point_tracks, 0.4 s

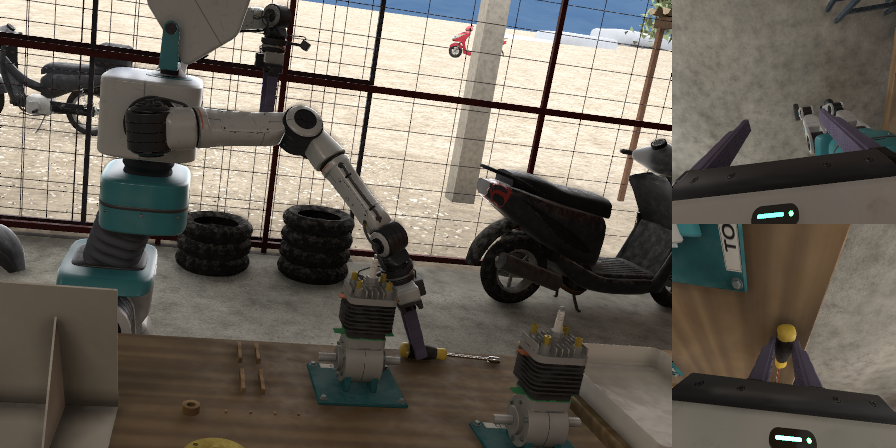R 176 269 1582, 26 92 30, -16 -26 95, 29. L -191 -300 2007, -14 96 24, 18 26 -95, 128. Base. Camera 638, 14 -96 -24
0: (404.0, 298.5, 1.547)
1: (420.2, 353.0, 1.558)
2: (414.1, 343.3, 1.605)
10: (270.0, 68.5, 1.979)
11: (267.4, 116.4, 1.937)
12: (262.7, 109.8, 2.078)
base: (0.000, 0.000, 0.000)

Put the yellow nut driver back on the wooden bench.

0: (403.9, 298.5, 1.547)
1: (421.3, 354.9, 1.550)
2: (413.0, 341.6, 1.614)
10: (270.0, 68.4, 1.979)
11: (267.3, 116.4, 1.937)
12: (262.6, 109.8, 2.078)
